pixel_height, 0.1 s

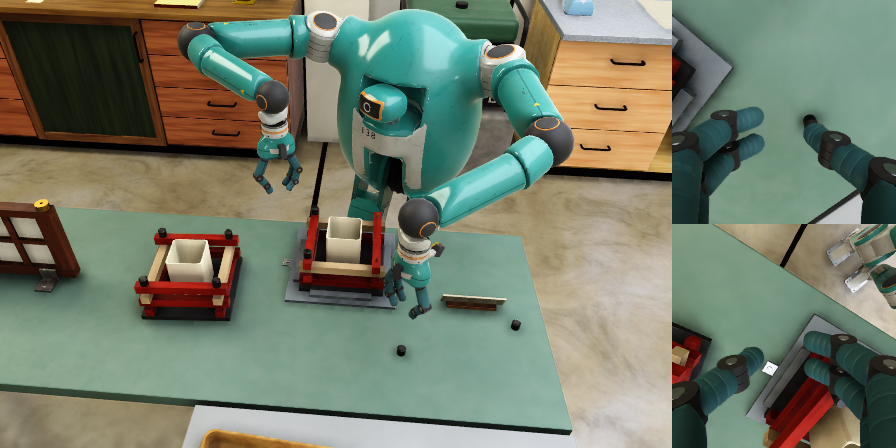R -130 787 1062, 0 100 -1, 88 1 48, 30, tips 0 -24 146, 12 23 147, -12 23 146. L 155 845 733, 0 100 1, 57 1 -82, 29, tips 0 24 145, 12 -23 147, -12 -23 147. Base. Camera 945, 1 65 76, 100 -1 0

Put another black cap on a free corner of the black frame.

R278184157500500500500t500500500i500500500m500499500 L404325078499500500501t500500500i500500500m500500500 B500500500
